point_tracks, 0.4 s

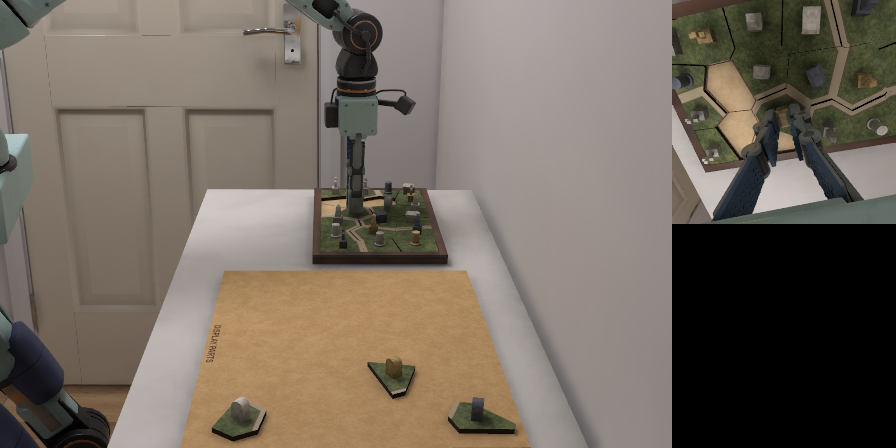R 32 -42 1537, -1 93 36, 9 36 -93, 15. Base. Camera 553, 1 -93 -36
0: (354.8, 129.1, 1.494)
1: (352.8, 194.8, 1.553)
2: (354.9, 201.6, 1.521)
base: (0.000, 0.000, 0.000)

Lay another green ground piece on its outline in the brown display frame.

0: (354.8, 129.7, 1.494)
1: (352.3, 193.9, 1.560)
2: (355.4, 203.7, 1.514)
